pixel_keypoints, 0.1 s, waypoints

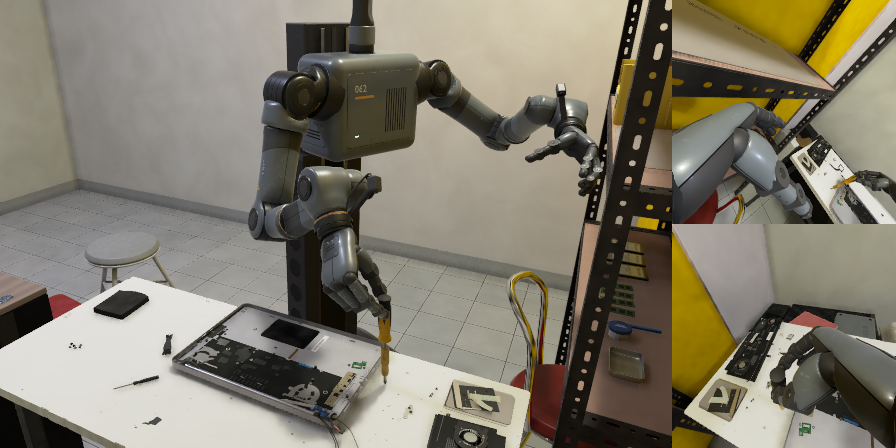R 69 131 814, 61 77 19, -36 48 -80, 8, tips 16 29 123, 25 61 125, 6 45 64, -14 43 57. L 447 -114 1040, -76 55 -34, -60 -42 68, 96, tips 17 13 122, 29 -106 124, 6 -107 125, -18 -107 121. Camera 582, 1 -92 -38

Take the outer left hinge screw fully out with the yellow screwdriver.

R496536501544616496540627504t502508498i499492498m500499501r500500500 L754371500
